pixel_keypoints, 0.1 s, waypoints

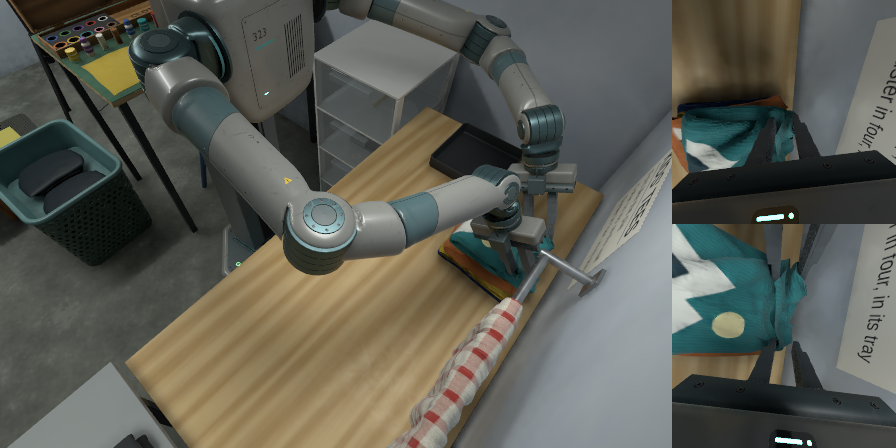R 409 102 805, 49 65 58, 64 18 -75, 30. L 484 18 861, 26 85 46, 77 11 -62, 30. Base. Camera 1608, 0 -57 -82

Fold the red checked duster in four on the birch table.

R673513491672560492696570491 L703438493716509493691505493 B500499500
